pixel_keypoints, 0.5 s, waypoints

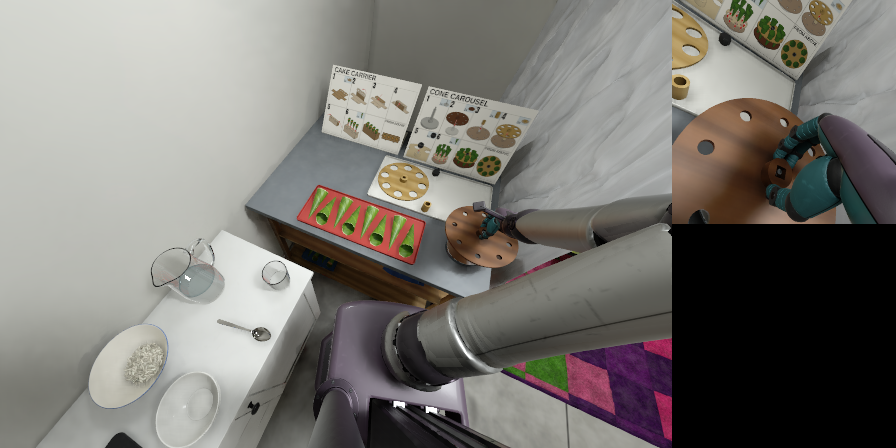R 473 24 713, 0 51 86, 56 -71 43, 25, tips 15 26 124, 23 66 125, 5 66 125, -10 43 56, -22 42 51. Base. Head 8 58. Camera 760, 0 -53 -85

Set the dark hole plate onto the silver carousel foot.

R665486539641521537643510529t503533488i498483494m500485494r500500500l500500500 B500500500
